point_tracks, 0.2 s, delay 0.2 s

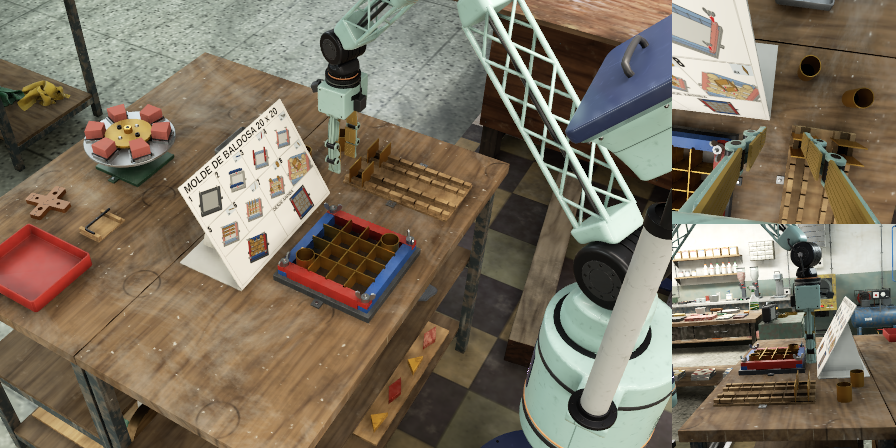R 18 -183 2096, 0 75 67, 52 -57 63, 70. Base. Camera 1403, 0 -73 -68
0: (341.9, 118.4, 2.016)
1: (333.0, 164.1, 2.068)
2: (350.2, 147.0, 2.125)
base: (0.000, 0.000, 0.000)

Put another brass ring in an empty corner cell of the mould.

0: (335.6, 98.8, 2.084)
1: (327.2, 143.3, 2.137)
2: (344.0, 126.9, 2.193)
